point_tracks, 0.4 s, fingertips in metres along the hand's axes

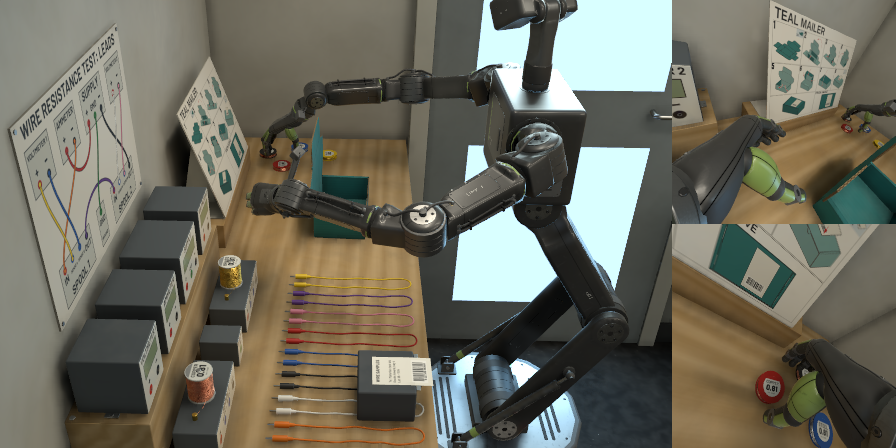R -167 -219 2256, -1 85 53, -97 -13 19, 78, tips 15 0 124, 21 93 125, 4 93 125, -13 94 122, -28 95 107. L -141 -62 1782, 25 14 96, 95 16 -27, 84, tips 15 3 125, 21 -96 126, 4 -96 126, -13 -97 122, -27 -97 106. Base. Camera 1051, 0 -85 -53
0: (279.8, 116.1, 2.192)
1: (296.2, 153.8, 2.247)
2: (265.9, 150.3, 2.265)
3 thumb: (0.015, 0.000, 0.124)
4 index: (0.021, 0.093, 0.125)
5 middle: (0.004, 0.093, 0.125)
6 ring: (-0.013, 0.094, 0.122)
7 little: (-0.028, 0.095, 0.107)
10: (260.5, 188.7, 1.667)
11: (297.3, 200.8, 1.768)
12: (257.8, 194.5, 1.796)
13 thumb: (0.015, 0.003, 0.125)
14 index: (0.021, -0.096, 0.126)
15 middle: (0.004, -0.096, 0.126)
16 ring: (-0.013, -0.097, 0.122)
17 little: (-0.027, -0.097, 0.106)
base: (0.000, 0.000, 0.000)

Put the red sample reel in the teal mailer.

0: (278.8, 125.7, 2.211)
1: (295.7, 162.6, 2.265)
2: (265.7, 159.4, 2.285)
3 thumb: (0.015, 0.001, 0.124)
7 little: (-0.028, 0.094, 0.107)
10: (260.4, 188.7, 1.667)
11: (297.3, 200.8, 1.768)
12: (257.9, 194.5, 1.796)
13 thumb: (0.015, 0.002, 0.125)
14 index: (0.022, -0.096, 0.126)
15 middle: (0.004, -0.096, 0.125)
17 little: (-0.027, -0.096, 0.107)
